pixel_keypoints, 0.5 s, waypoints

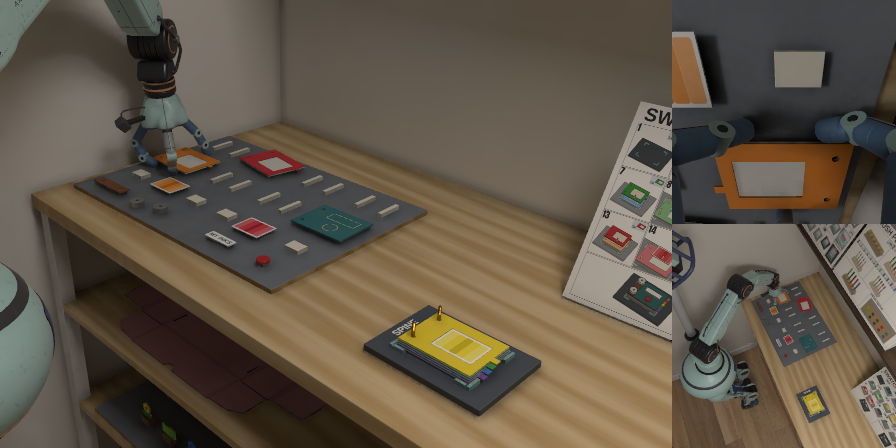R -324 -113 1482, 2 87 49, -30 -46 83, 90, tips 0 -35 137, 31 18 136, -77 45 143. Base. Camera 580, 2 -90 -44

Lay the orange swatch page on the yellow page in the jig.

R327326500339429503332397498t500500500i500500500m513492504
